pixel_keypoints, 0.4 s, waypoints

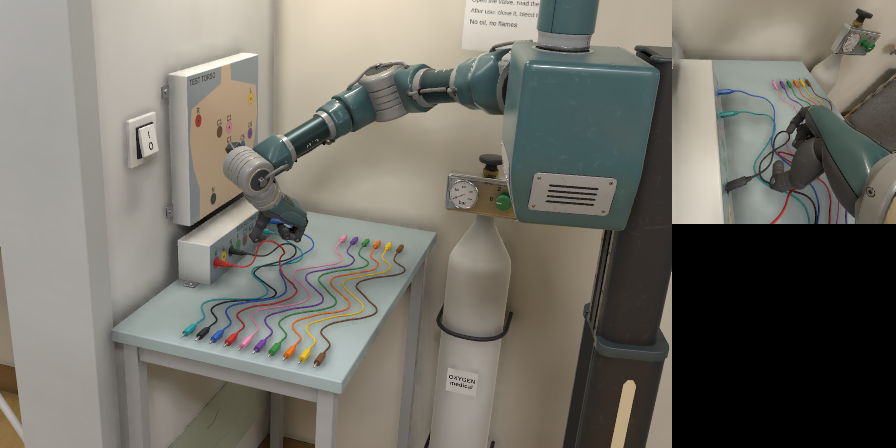R -120 32 1543, -25 76 60, 85 -12 51, 31, tips 16 16 110, 16 79 111, 7 44 74, -10 40 66, -22 39 60. Base. Camera 656, 4 -93 -36

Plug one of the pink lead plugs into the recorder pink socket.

R469438530446506535478506529t499490513i499511513m500500500r500500500 B500500500
